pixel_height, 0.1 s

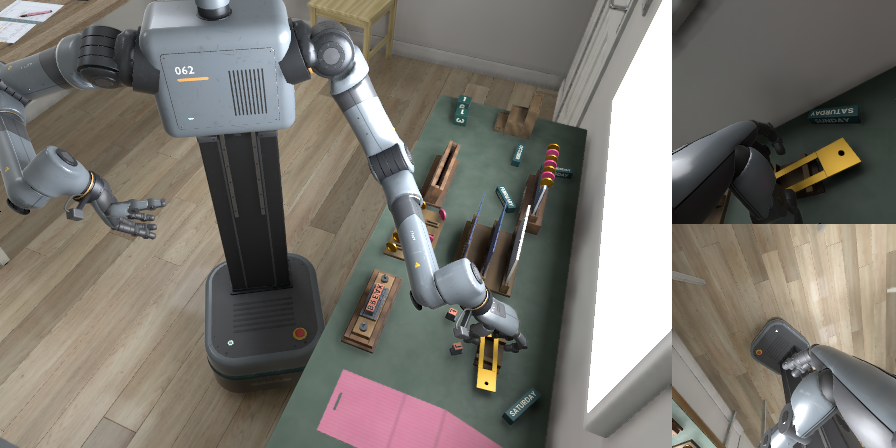R -375 794 730, 89 39 25, -43 89 13, 96, tips 17 -13 122, 29 106 123, 6 107 125, -18 107 121. L 351 965 530, 0 100 0, -100 0 10, 30, tips 17 -15 108, 27 -78 109, 6 -44 75, -13 -40 67. Base. Camera 1009, 1 74 67, 100 -2 0

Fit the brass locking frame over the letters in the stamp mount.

R153217215t500500500 L489346038500500500501t500500500i500500500m500500500r500500500 B500500500
